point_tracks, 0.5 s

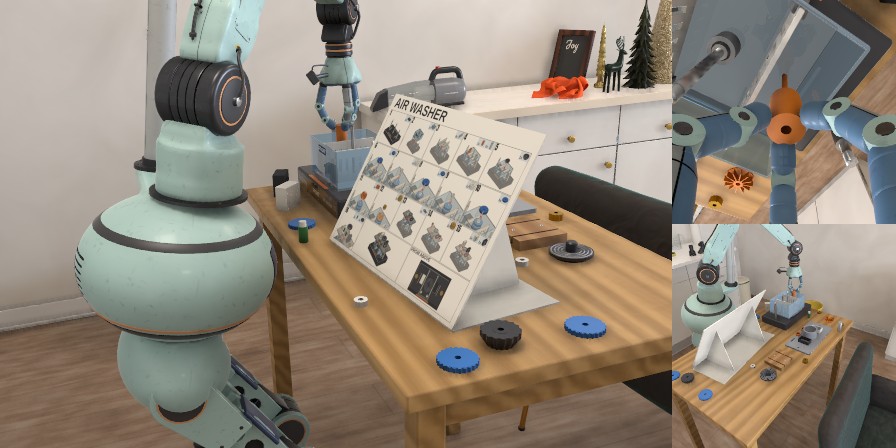R 13 -227 1641, 4 94 33, -33 -30 90, 22, tips 0 -18 146, 17 11 146, -16 9 146. Base. Camera 496, -4 -94 -34
0: (338.7, 68.7, 1.601)
1: (344.0, 124.2, 1.622)
2: (337.8, 120.9, 1.660)
3: (0.000, -0.018, 0.146)
4: (0.017, 0.011, 0.146)
5: (-0.016, 0.009, 0.146)
base: (0.000, 0.000, 0.000)

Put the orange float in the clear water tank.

0: (339.5, 73.6, 1.605)
1: (343.7, 128.2, 1.633)
2: (339.7, 126.1, 1.657)
3: (0.000, -0.014, 0.144)
4: (0.013, 0.008, 0.144)
5: (-0.011, 0.005, 0.144)
